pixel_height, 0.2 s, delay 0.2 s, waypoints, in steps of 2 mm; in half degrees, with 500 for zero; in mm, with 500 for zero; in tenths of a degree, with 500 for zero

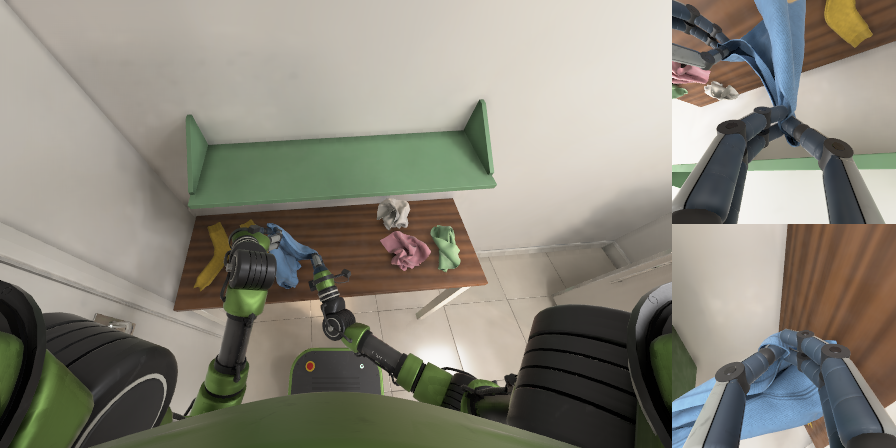R -68 786 346, -28 47 84, 22 88 -42, 0, tips 0 -5 146, 12 4 147, -12 4 147. L -183 620 352, 19 74 64, -91 -11 40, 0, tips 0 6 146, 12 -4 146, -12 -6 147. Base. Camera 1751, 0 85 52, 100 0 0

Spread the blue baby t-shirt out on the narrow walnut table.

R331255504494507509501t500524485i500480489m500481489 L274235564521515523500t500476485i500517490m500520489
